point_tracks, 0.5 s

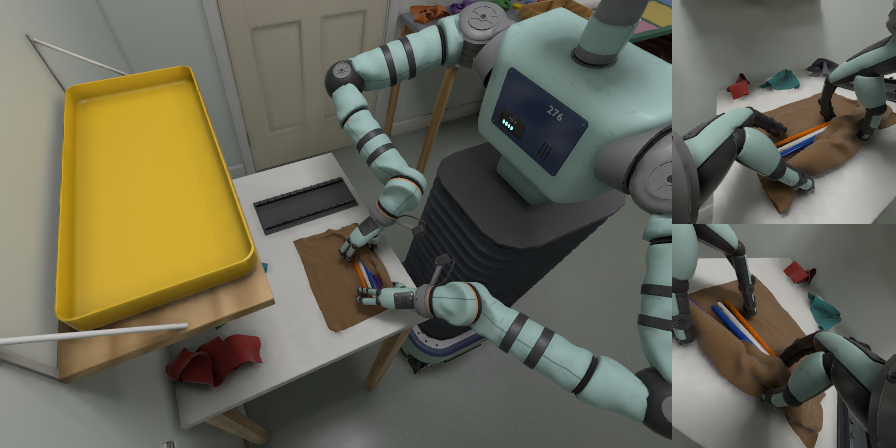R 60 72 812, 0 59 81, -91 33 -24, 45, tips 13 11 105, 18 68 105, 4 69 106. L 96 147 759, -26 0 97, 95 -15 26, 71, tips 14 2 106, 18 -80 107, 3 -83 105. Base. Camera 709, 3 -59 -80
0: (363.2, 224.0, 0.715)
1: (371.9, 248.3, 0.819)
2: (347.9, 257.8, 0.804)
3: (0.013, 0.011, 0.105)
4: (0.018, 0.068, 0.105)
5: (0.004, 0.069, 0.106)
10: (401.5, 299.8, 0.643)
11: (395.7, 284.0, 0.770)
12: (358.7, 292.1, 0.747)
13: (0.014, 0.002, 0.106)
14: (0.018, -0.080, 0.107)
15: (0.003, -0.083, 0.105)
base: (0.000, 0.000, 0.000)

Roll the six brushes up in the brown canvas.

0: (360.2, 225.0, 0.712)
1: (369.3, 249.0, 0.816)
2: (348.3, 257.6, 0.804)
3: (0.013, 0.015, 0.105)
4: (0.018, 0.064, 0.105)
5: (0.004, 0.066, 0.106)
10: (400.3, 300.1, 0.642)
11: (394.5, 284.3, 0.769)
12: (357.7, 292.3, 0.746)
13: (0.013, 0.001, 0.106)
14: (0.018, -0.084, 0.106)
